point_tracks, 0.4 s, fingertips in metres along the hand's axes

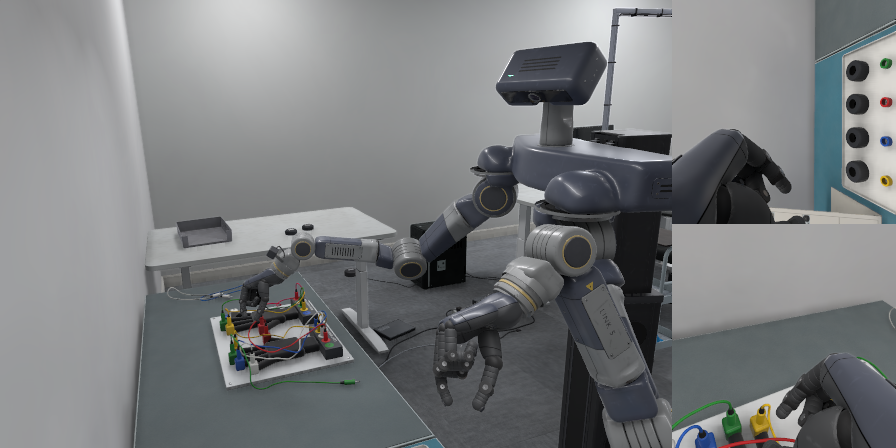R -233 248 1334, -17 97 -16, -90 -8 43, 12, tips 15 28 124, 15 65 126, 6 44 74, -10 40 67, -21 39 60. L 164 223 627, -17 90 -39, 95 4 -31, 12, tips 15 -28 125, 15 -67 126, 6 -44 74, -10 -40 66, -22 -39 59. Base. Camera 1451, -4 -97 -25
0: (258.4, 270.4, 1.354)
1: (254.8, 314.7, 1.327)
2: (245.2, 312.8, 1.341)
3 thumb: (0.015, 0.028, 0.124)
4 index: (0.015, 0.065, 0.126)
5 middle: (0.006, 0.044, 0.074)
6 ring: (-0.010, 0.040, 0.067)
7 little: (-0.021, 0.039, 0.060)
10: (468.2, 305.6, 0.674)
11: (475.1, 398.1, 0.622)
12: (449.6, 394.2, 0.632)
13 thumb: (0.015, -0.028, 0.125)
14 index: (0.015, -0.067, 0.126)
15 middle: (0.006, -0.044, 0.074)
16 ring: (-0.010, -0.040, 0.066)
17 little: (-0.022, -0.039, 0.059)
base: (0.000, 0.000, 0.000)

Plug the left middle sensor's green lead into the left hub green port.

0: (258.4, 270.6, 1.357)
1: (254.8, 314.7, 1.330)
2: (245.2, 312.9, 1.344)
4 index: (0.014, 0.065, 0.125)
6 ring: (-0.010, 0.040, 0.066)
10: (467.1, 304.3, 0.677)
11: (474.0, 396.2, 0.625)
12: (448.5, 392.4, 0.635)
15 middle: (0.006, -0.043, 0.074)
16 ring: (-0.010, -0.041, 0.066)
base: (0.009, -0.046, 0.018)
